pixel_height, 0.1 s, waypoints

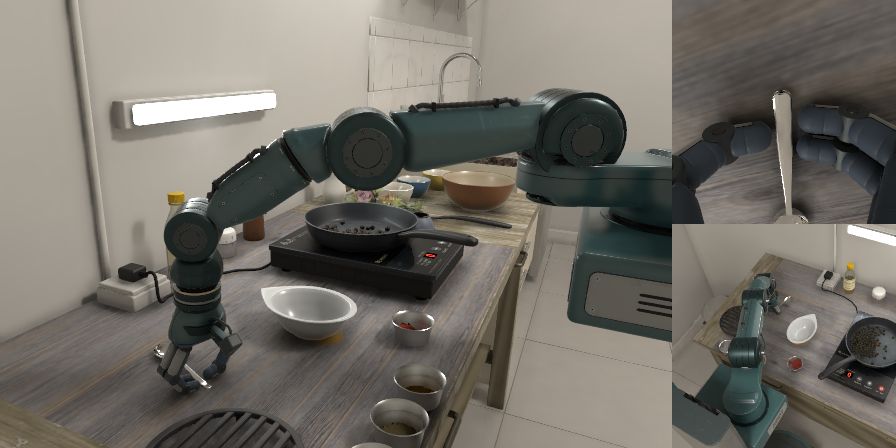R -181 427 624, -5 100 5, -69 0 -73, 12, tips 0 -13 108, 10 14 108, -10 13 109. Camera 426, 0 30 95, 100 -1 0

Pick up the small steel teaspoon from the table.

R200383000500500500494t500502500i500496501m500495500
